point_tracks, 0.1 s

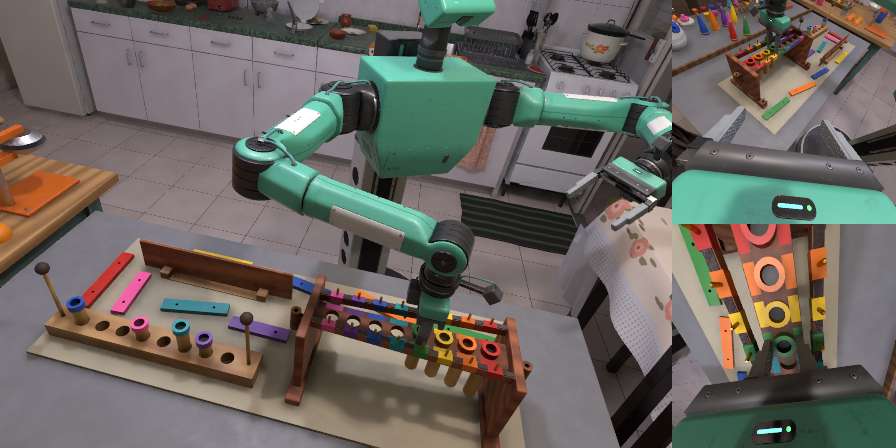R 165 204 797, -9 80 60, -21 57 -79, 33. L 554 -35 893, -81 58 7, -36 -59 72, 110. Base. Camera 811, 10 -79 -60
0: (435.6, 285.1, 0.725)
1: (421.8, 319.0, 0.817)
2: (420.4, 340.3, 0.776)
10: (641.5, 173.9, 0.884)
11: (569.9, 190.7, 0.940)
12: (618.9, 224.9, 0.846)
base: (0.000, 0.000, 0.000)

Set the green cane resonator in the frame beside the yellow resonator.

0: (435.3, 286.5, 0.728)
1: (421.5, 321.4, 0.818)
2: (420.3, 340.3, 0.781)
10: (641.5, 173.8, 0.884)
11: (569.9, 190.5, 0.940)
12: (618.9, 224.8, 0.846)
